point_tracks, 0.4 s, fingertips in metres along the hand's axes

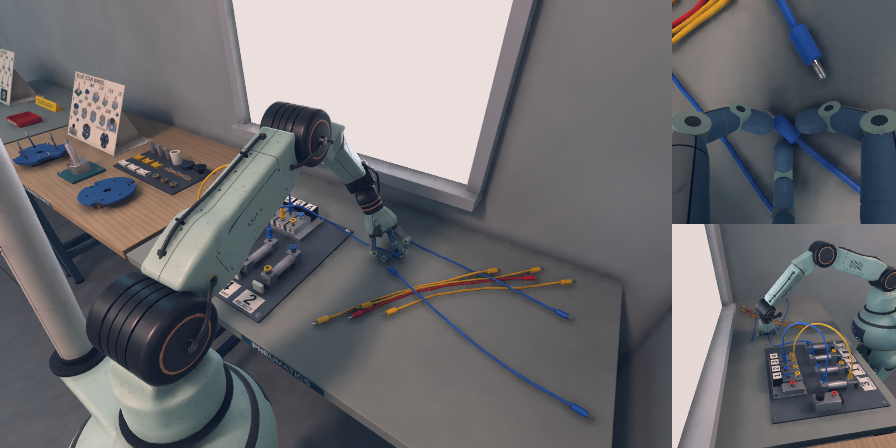R 173 89 1017, 45 86 25, -68 15 72, 23, tips 0 -19 132, 18 9 132, -17 9 132. Base. Camera 693, -1 -80 -60
0: (377.8, 217.9, 0.987)
1: (401.6, 253.3, 1.002)
2: (389.6, 254.6, 1.032)
3 thumb: (0.000, -0.019, 0.132)
4 index: (0.018, 0.009, 0.132)
5 middle: (-0.017, 0.009, 0.132)
base: (0.000, 0.000, 0.000)

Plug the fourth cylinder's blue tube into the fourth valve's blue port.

0: (377.8, 220.0, 0.991)
1: (400.2, 255.4, 1.008)
2: (390.8, 256.4, 1.033)
4 index: (0.011, 0.006, 0.132)
5 middle: (-0.012, 0.006, 0.132)
